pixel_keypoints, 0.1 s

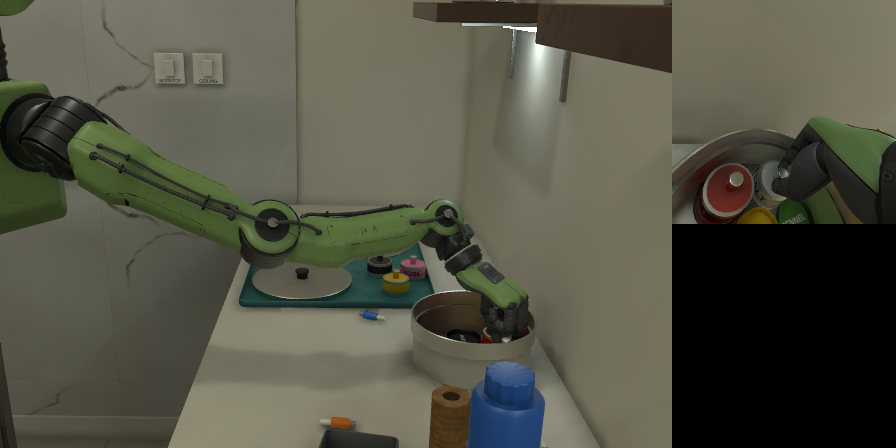R 281 192 1126, 11 96 26, 76 9 -65, 4, tips 16 33 124, 16 60 126, 6 44 67, -10 41 60. Base. Camera 585, 1 -95 -31

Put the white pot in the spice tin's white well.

R665555495661655497677660493t500497500i500504500m500500500r500500501 B500500500
